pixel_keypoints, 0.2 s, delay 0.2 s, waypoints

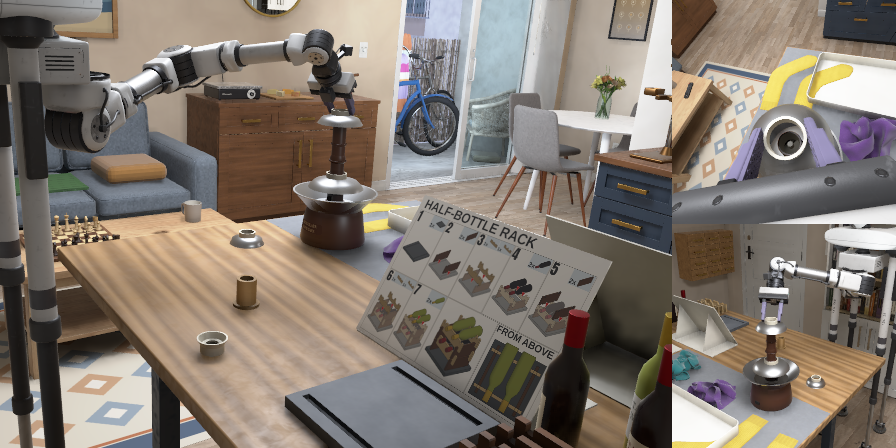R 14 -301 1785, 24 50 83, 91 18 -38, 49. Base. Camera 598, 7 -95 -29

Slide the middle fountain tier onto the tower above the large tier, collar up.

R492300505493344504513347506 B500500500
